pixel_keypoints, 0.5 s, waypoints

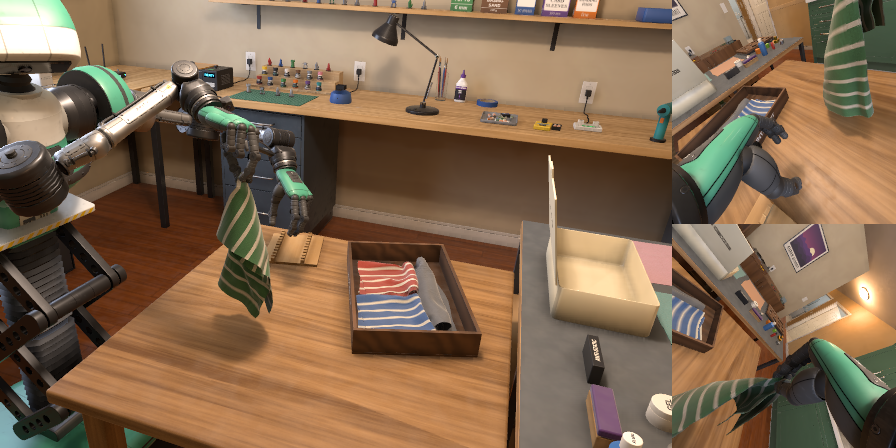R -171 -89 952, 9 99 -4, 89 -10 -44, 0, tips 15 39 124, 24 52 126, 6 53 125, -10 43 55, -22 42 51. L -129 4 1252, -25 95 18, -70 -31 65, 62, tips 15 -9 124, 23 -86 125, 6 -86 125, -10 -40 66, -21 -39 60. Base. Camera 1425, 4 -91 -42

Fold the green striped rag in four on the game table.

R409336478405435479415432473t502516495i497489496m499495498r500500500l500500501 L450434500422500469447511483t500499500i500502500m500501500r500500500l500500500 B500500500
